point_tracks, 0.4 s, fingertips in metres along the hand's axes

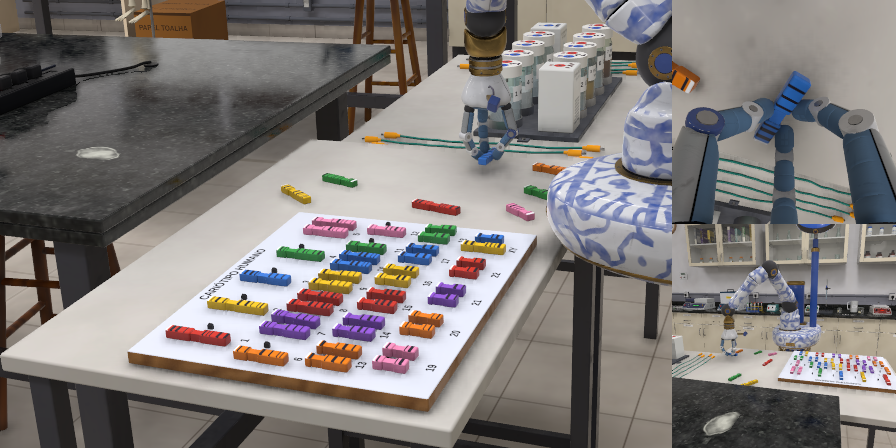R 277 -133 2060, 6 93 37, -88 -12 46, 18, tips 0 -18 146, 14 8 145, -15 9 146. Base. Camera 1506, -5 -93 -35
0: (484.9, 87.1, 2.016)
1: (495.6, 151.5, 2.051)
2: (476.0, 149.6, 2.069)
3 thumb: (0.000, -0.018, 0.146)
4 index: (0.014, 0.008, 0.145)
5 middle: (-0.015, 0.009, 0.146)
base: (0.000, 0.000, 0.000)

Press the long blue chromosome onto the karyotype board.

0: (461.7, 77.0, 1.946)
1: (469.6, 143.1, 1.987)
2: (456.5, 142.8, 1.993)
3 thumb: (0.000, -0.016, 0.145)
4 index: (0.012, 0.007, 0.145)
5 middle: (-0.014, 0.008, 0.145)
